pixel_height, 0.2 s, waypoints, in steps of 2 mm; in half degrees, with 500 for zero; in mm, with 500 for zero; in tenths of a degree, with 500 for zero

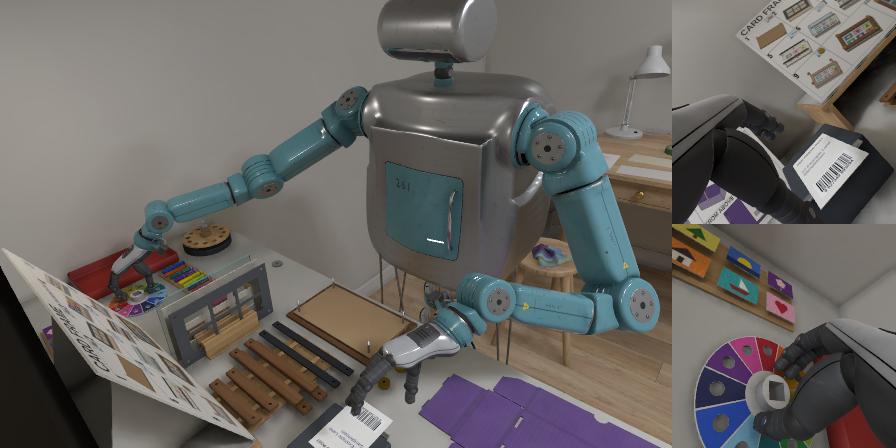R -580 651 947, 0 100 0, -96 0 -28, 49, tips 15 15 124, 24 79 125, 7 79 125. L 32 549 471, -41 88 -24, 76 48 44, 96, tips 15 12 123, 21 -106 124, 4 -106 125. Base. Camera 1496, -3 46 89, 100 8 0

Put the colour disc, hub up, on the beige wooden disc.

R136292421500500500500t500500500i500500500m500500500 L383398474 B500500500
